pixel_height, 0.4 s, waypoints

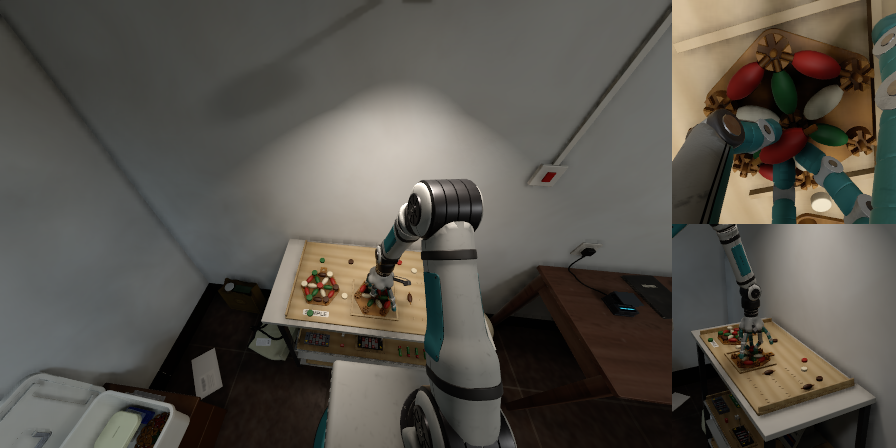R 180 876 472, 0 100 0, -97 0 -25, 17, tips 0 -17 146, 93 -30 143, 9 14 146, -10 14 146, -89 -29 145. Base. Camera 954, 0 71 70, 100 0 0

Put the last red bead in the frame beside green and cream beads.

R363296067500483500486t500510494i498501501m495492496r504492496l500500500 B500500500
